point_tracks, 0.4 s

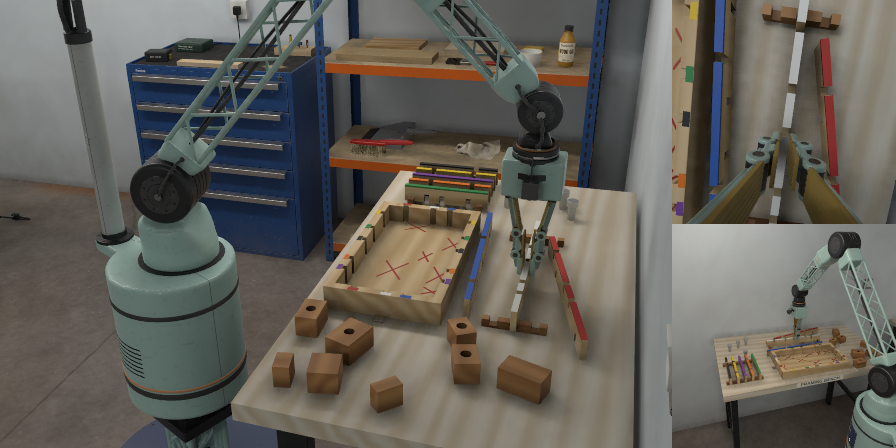R 401 81 1600, 4 90 43, 94 11 -32, 11. Base. Camera 1682, -4 -90 -44
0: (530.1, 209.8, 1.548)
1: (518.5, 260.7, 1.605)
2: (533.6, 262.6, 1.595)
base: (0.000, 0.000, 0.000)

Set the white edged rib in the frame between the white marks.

0: (526.5, 184.6, 1.528)
1: (517.6, 237.4, 1.583)
2: (527.4, 238.5, 1.577)
